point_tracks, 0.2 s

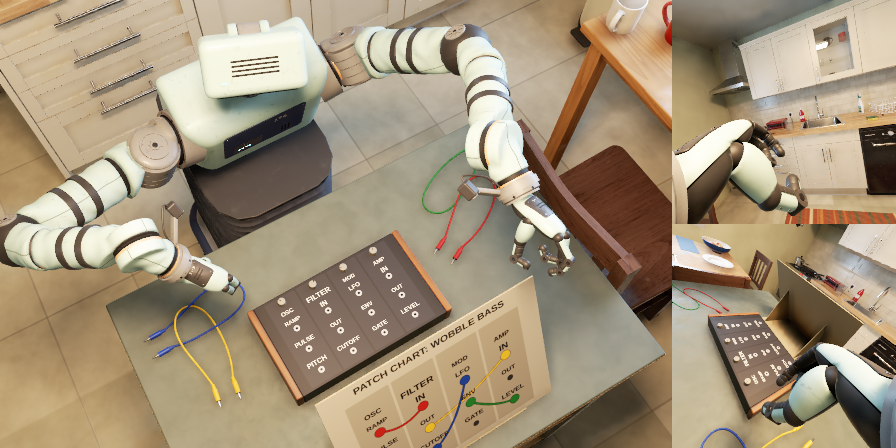R -194 96 1298, 13 15 98, 86 48 -19, 15, tips 13 18 104, 14 54 105, 5 36 62. L 301 73 1094, -2 95 32, -79 -21 58, 17, tips 14 -17 91, 14 -57 91, 5 -36 62. Base. Camera 1414, -2 -45 -89
0: (203.0, 271.5, 1.181)
1: (216.0, 272.9, 1.302)
2: (232.3, 282.5, 1.295)
3: (0.013, 0.018, 0.104)
4: (0.014, 0.054, 0.105)
5: (0.005, 0.036, 0.062)
10: (548.1, 194.8, 1.056)
11: (527.4, 269.7, 1.105)
12: (551.0, 275.9, 1.083)
13: (0.014, -0.017, 0.091)
14: (0.014, -0.057, 0.091)
15: (0.005, -0.036, 0.062)
base: (0.000, 0.000, 0.000)

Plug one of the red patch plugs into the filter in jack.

0: (235.6, 276.3, 1.186)
1: (245.9, 274.1, 1.307)
2: (262.6, 281.7, 1.301)
3: (0.013, 0.020, 0.104)
4: (0.014, 0.055, 0.105)
10: (539.1, 192.2, 1.050)
11: (523.5, 269.8, 1.093)
12: (543.7, 275.1, 1.070)
13: (0.014, -0.021, 0.091)
15: (0.005, -0.036, 0.063)
